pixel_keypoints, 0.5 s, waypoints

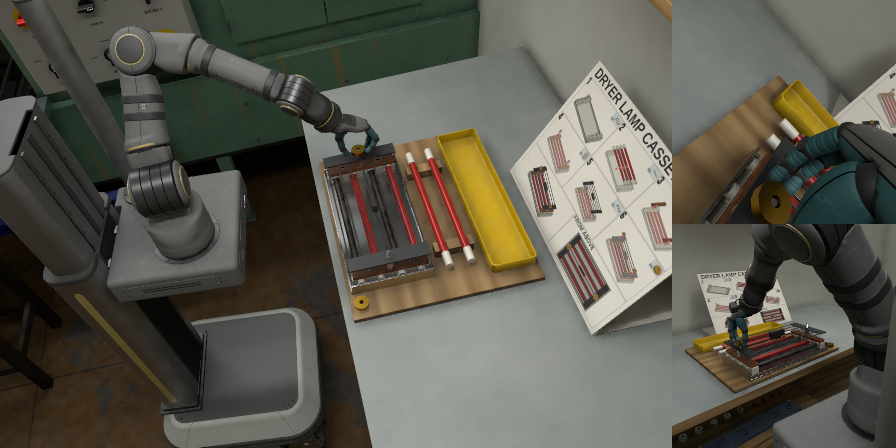R 45 -164 1289, 11 61 78, 98 -22 3, 35, tips 13 16 105, 20 63 105, 5 63 105. Base. Camera 1009, -13 -62 -78

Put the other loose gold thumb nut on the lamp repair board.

R514324503512376516528398488t500500499i500500500m500500500 B500500500
